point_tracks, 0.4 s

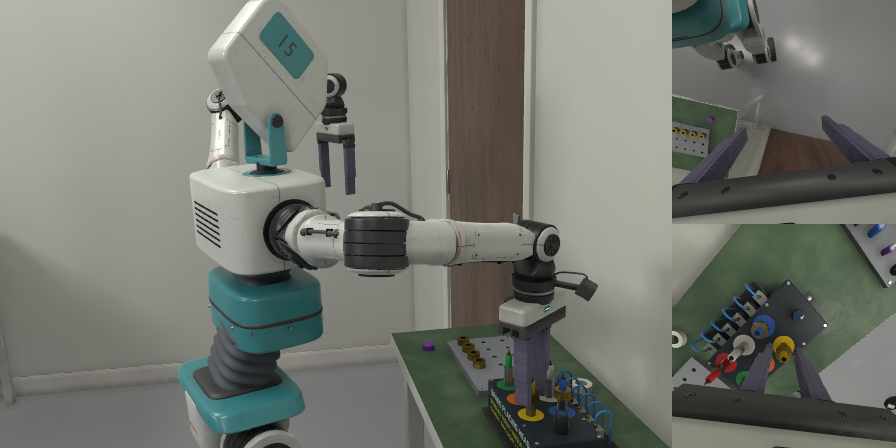R 323 278 1109, 4 97 23, -72 19 -67, 37. L 5 -99 1757, 5 97 23, -45 -18 87, 128. Base. Camera 652, -5 -97 -23
0: (531.7, 323.0, 1.082)
1: (539.0, 385.1, 1.128)
2: (520.8, 397.4, 1.090)
10: (334.3, 139.3, 1.729)
11: (324.3, 181.5, 1.821)
12: (350.2, 189.0, 1.692)
base: (0.000, 0.000, 0.000)

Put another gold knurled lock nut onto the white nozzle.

0: (531.4, 296.9, 1.076)
1: (538.2, 360.1, 1.123)
2: (521.3, 372.1, 1.084)
